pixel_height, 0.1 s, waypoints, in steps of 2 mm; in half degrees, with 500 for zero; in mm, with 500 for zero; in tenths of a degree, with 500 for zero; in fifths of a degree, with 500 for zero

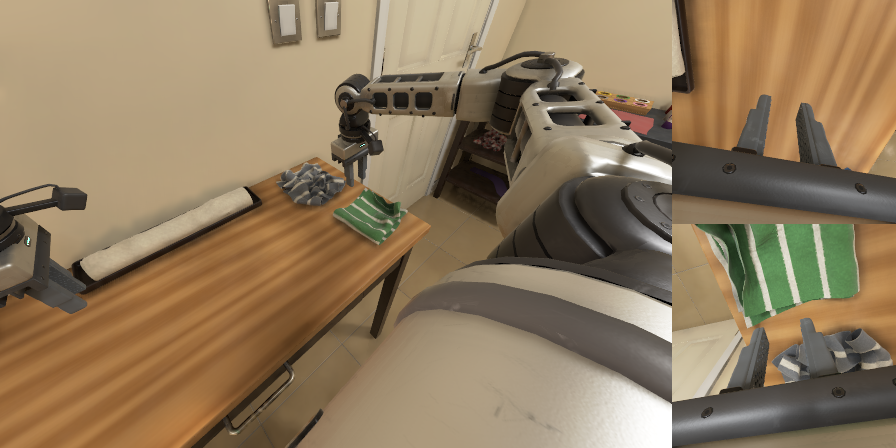R 53 366 529, 9 99 7, -75 11 -65, 32. L -393 327 170, 0 100 0, 63 -1 -78, 26. Base. Head -43 46. Camera 1259, 0 72 70, 100 0 0

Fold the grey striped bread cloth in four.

R342178445499489500500 L072294466499500499500 E501500
